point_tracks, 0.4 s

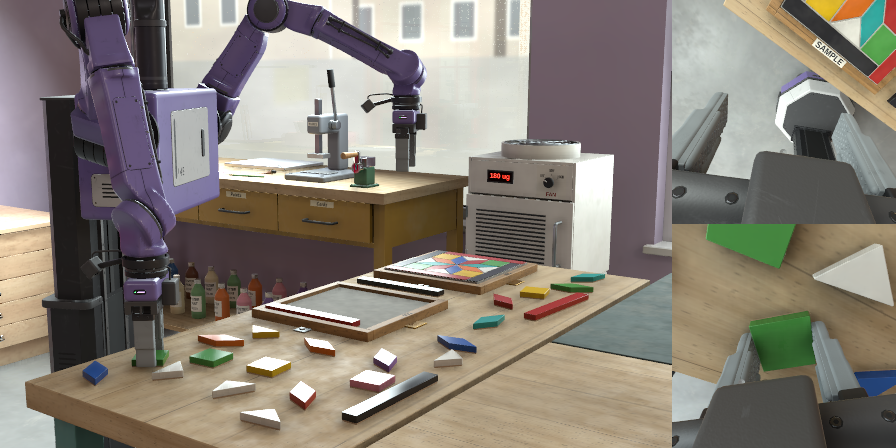R -284 197 1388, 1 99 17, -1 17 -99, 47. L 159 -137 2065, 1 99 17, -22 17 -96, 94. Base. Camera 445, -1 -99 -17
0: (145.6, 275.3, 1.368)
1: (153.9, 345.2, 1.421)
2: (144.4, 358.8, 1.355)
10: (405.2, 109.6, 2.044)
11: (401.1, 165.5, 2.010)
12: (408.5, 160.2, 2.120)
base: (0.000, 0.000, 0.000)

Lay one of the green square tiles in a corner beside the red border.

0: (155.1, 250.1, 1.376)
1: (161.7, 320.9, 1.427)
2: (155.2, 332.5, 1.365)
10: (405.2, 109.6, 2.044)
11: (401.2, 165.5, 2.010)
12: (408.6, 160.2, 2.120)
